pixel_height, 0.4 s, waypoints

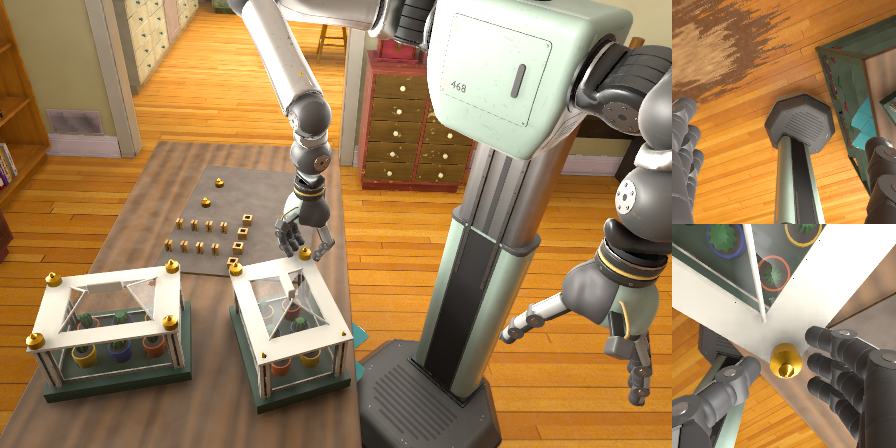R -21 676 775, -2 100 0, -87 -2 48, 36, tips 0 -28 145, 23 25 147, 0 26 147, -23 26 146. L 321 469 364, 1 100 0, -91 0 41, 126, tips 0 76 145, 23 -74 147, 0 -74 147, -23 -74 147. Base. Camera 847, 4 61 79, 100 -6 0

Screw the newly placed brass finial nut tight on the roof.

R305249169500410500488t500506500i500495500m500494500r500490500 L571354377 B500500500
